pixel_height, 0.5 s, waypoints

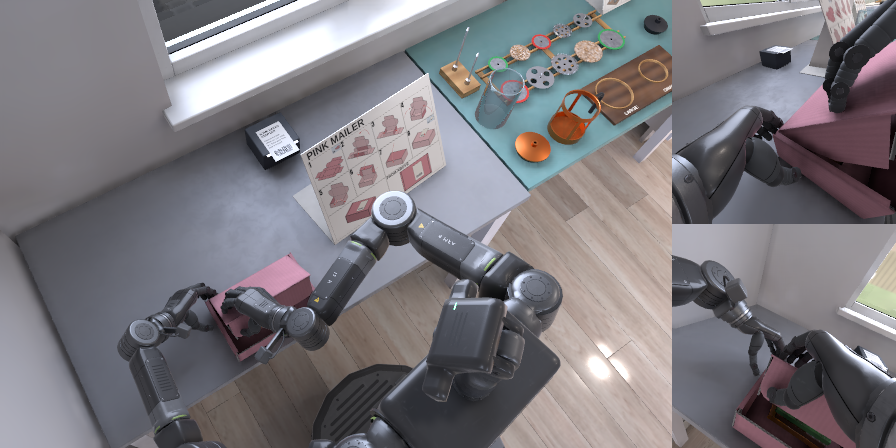R -168 1278 389, -46 89 -1, -64 -32 70, 50, tips 17 14 125, 21 78 126, 4 79 125, -13 77 122, -27 78 110. L -243 1369 436, 54 84 6, -3 8 -100, 62, tips 15 -9 125, 20 -88 125, 4 -85 125, -13 -85 121, -27 -88 110. Base. Camera 1428, 4 89 45, 100 -5 0

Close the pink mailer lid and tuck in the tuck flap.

R235319141505501504488t496503500i500501499m500500500r501503500l500502500 L210311058500500500497t500501500i501506500m500499500r500499500 B500500500
